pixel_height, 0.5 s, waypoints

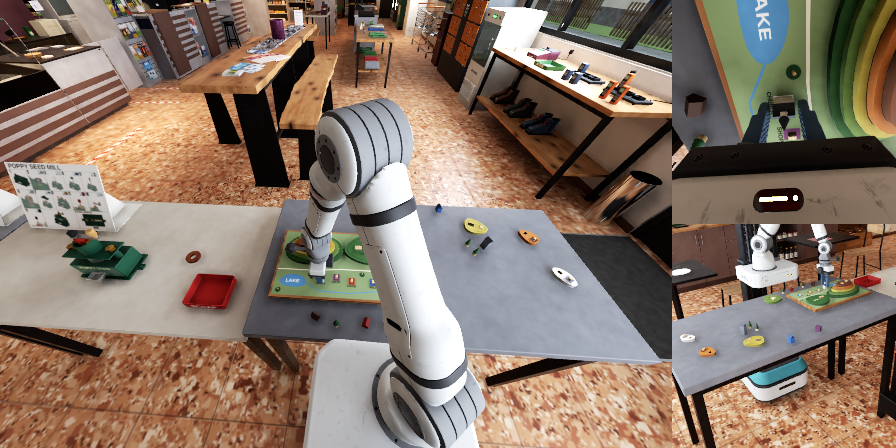R -54 701 392, 0 100 0, 6 0 100, 35. Base. Camera 745, 0 74 67, 100 0 0

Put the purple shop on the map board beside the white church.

R333251116500492500505 B500500500
